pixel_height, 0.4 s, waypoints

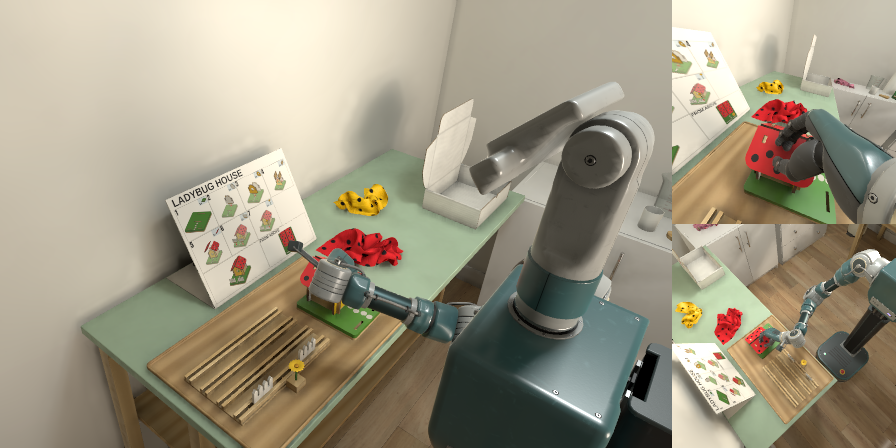R 21 773 971, -29 83 47, 55 -26 79, 15, tips 15 32 124, 24 62 125, 6 62 125, -10 40 66, -22 39 60. Base. Camera 903, 4 54 84, 100 -7 0

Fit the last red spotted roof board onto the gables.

R323276116500501500499t500500500i500500500m500500500r500499499l500500500 B500500500
